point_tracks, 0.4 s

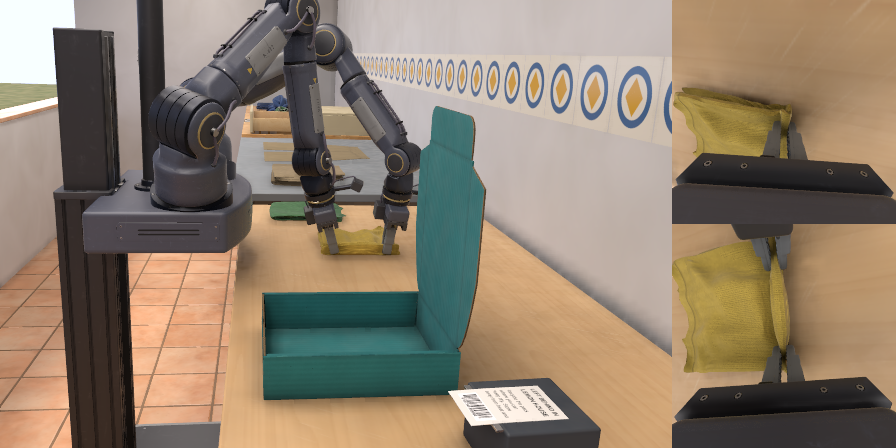R -6 54 1554, 21 87 45, 10 44 -89, 7. L 120 55 1571, -14 89 43, 10 45 -89, 8. Base. Camera 458, 3 -97 -25
0: (321.1, 200.9, 1.500)
1: (331.8, 243.1, 1.566)
2: (333.0, 248.5, 1.542)
10: (394.7, 200.4, 1.519)
11: (386.5, 248.9, 1.558)
12: (384.5, 243.2, 1.584)
base: (0.000, 0.000, 0.000)

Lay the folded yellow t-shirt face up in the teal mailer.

0: (321.3, 194.3, 1.503)
1: (331.8, 236.9, 1.569)
2: (332.9, 241.9, 1.547)
10: (394.6, 193.9, 1.523)
11: (386.3, 242.3, 1.563)
12: (384.4, 237.2, 1.586)
